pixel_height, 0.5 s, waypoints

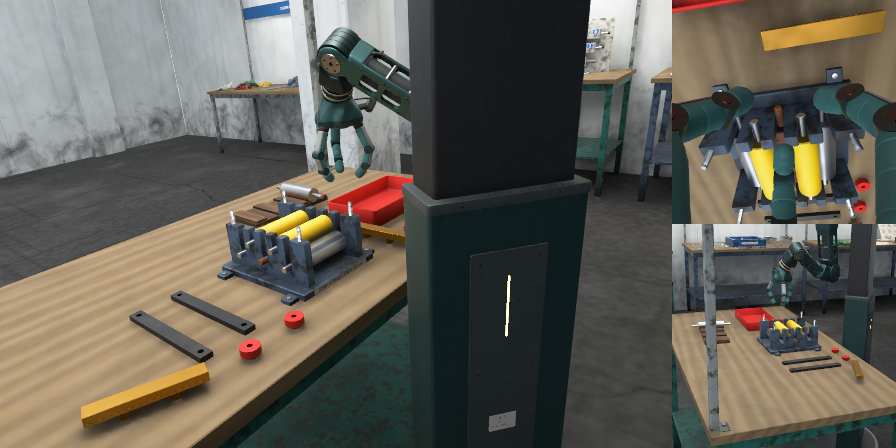R -8 251 955, 0 100 0, 19 0 -98, 52, tips 0 -34 152, 29 17 153, -30 18 153. Base. Camera 411, -3 36 93, 100 9 0

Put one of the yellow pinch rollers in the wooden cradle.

R342169160500500500499t500500500i501500500m499500500 B541506678
